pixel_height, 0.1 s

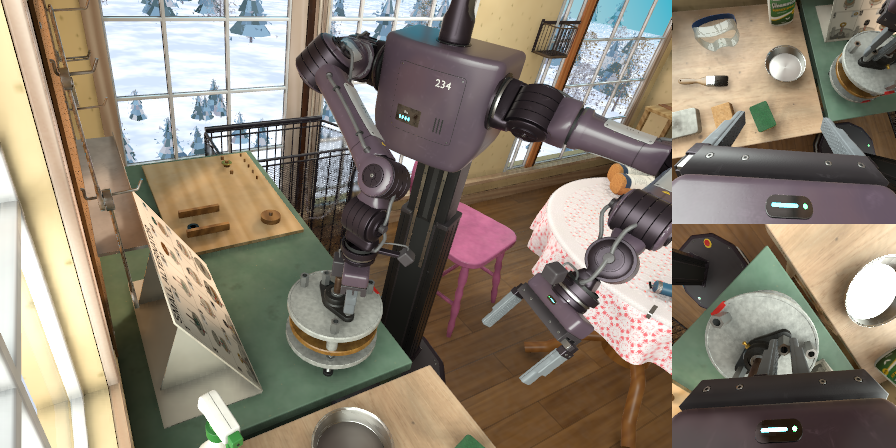R 100 663 676, 0 100 0, -11 0 -99, 16. L 350 577 517, -55 83 -14, -25 0 97, 110. Base. Camera 836, 6 57 82, 99 -11 0

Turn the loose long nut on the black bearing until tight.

R348303172500558500484 L508346259 B500500500
